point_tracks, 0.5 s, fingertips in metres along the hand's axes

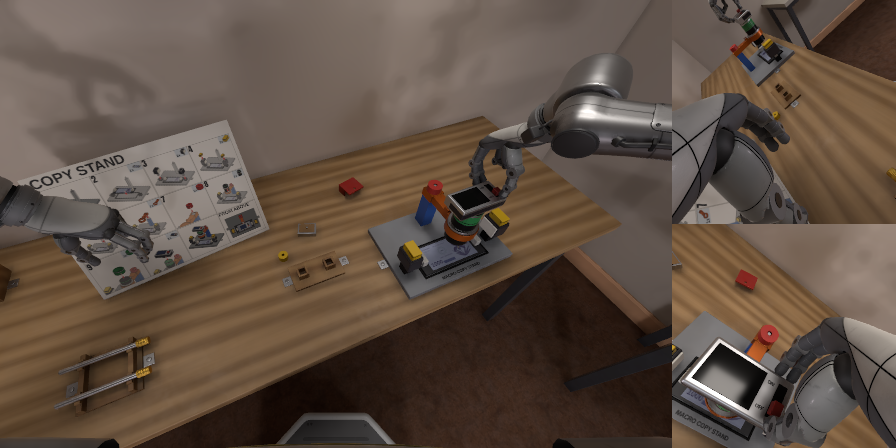R 320 -81 627, 9 78 62, -37 -55 75, 46, tips 13 19 134, 25 81 136, 7 82 135, -11 44 71. L -413 64 575, 0 62 78, -97 18 -14, 72, tips 11 -7 134, 25 -95 136, 7 -95 135, -11 -43 71. Base. Head 0 52. Camera 680, 0 -62 -79
0: (504.9, 127.5, 0.552)
1: (502.5, 191.6, 0.602)
2: (478.4, 176.9, 0.651)
3 thumb: (0.013, 0.019, 0.134)
4 index: (0.025, 0.081, 0.136)
5 middle: (0.007, 0.082, 0.135)
6 ring: (-0.011, 0.044, 0.071)
10: (74.4, 216.4, 0.481)
11: (90.9, 261.7, 0.568)
12: (143.0, 252.1, 0.581)
13 thumb: (0.011, -0.007, 0.134)
14 index: (0.025, -0.095, 0.136)
15 middle: (0.007, -0.095, 0.135)
16 ring: (-0.011, -0.043, 0.071)
base: (0.000, 0.000, 0.000)
head: (0.000, 0.901)

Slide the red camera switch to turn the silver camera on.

0: (499.4, 124.7, 0.561)
1: (494.3, 185.4, 0.618)
2: (482.0, 178.8, 0.644)
3 thumb: (0.016, 0.045, 0.128)
4 index: (0.025, 0.068, 0.134)
5 middle: (0.007, 0.067, 0.132)
6 ring: (-0.011, 0.044, 0.068)
10: (74.3, 216.4, 0.481)
11: (90.8, 261.7, 0.568)
12: (143.0, 252.0, 0.581)
15 middle: (0.007, -0.095, 0.136)
16 ring: (-0.011, -0.043, 0.070)
